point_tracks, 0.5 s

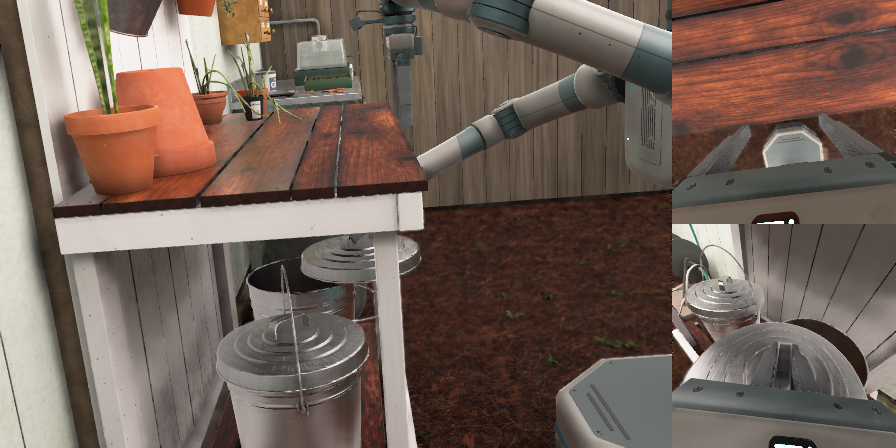R 42 34 1993, -67 67 -33, -57 -17 81, 25. L 140 -222 1499, 8 96 26, 2 -26 97, 128. Camera 976, -8 -96 -26
0: (378.6, 206.6, 2.033)
1: (355.2, 237.0, 1.975)
2: (345.7, 234.0, 2.011)
10: (399.4, 56.3, 1.468)
11: (400.4, 111.5, 1.570)
12: (405.5, 119.9, 1.428)

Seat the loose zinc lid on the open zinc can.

0: (334.0, 214.3, 2.019)
1: (300.0, 240.9, 2.005)
2: (298.8, 239.0, 2.024)
10: (399.6, 56.3, 1.468)
11: (400.5, 111.5, 1.570)
12: (405.6, 120.0, 1.427)
